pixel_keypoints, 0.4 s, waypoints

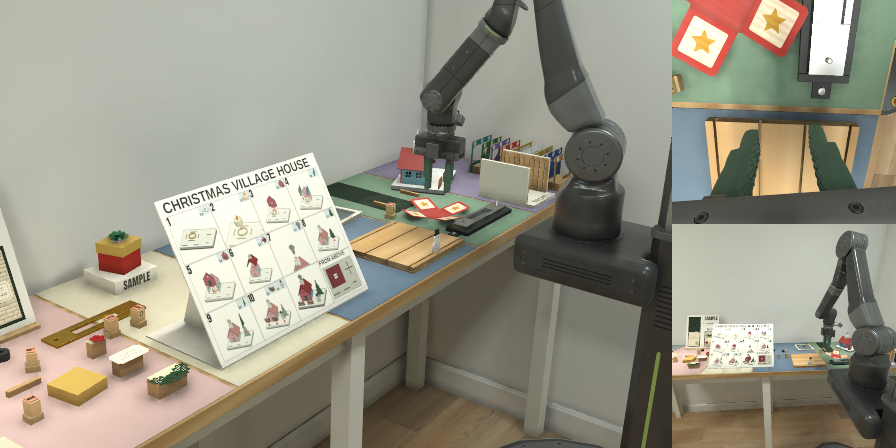R 241 -92 2034, -2 94 35, 86 19 -46, 38. Base. Camera 1580, 2 -94 -34

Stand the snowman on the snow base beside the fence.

R598407428584480431606489427 B500500500
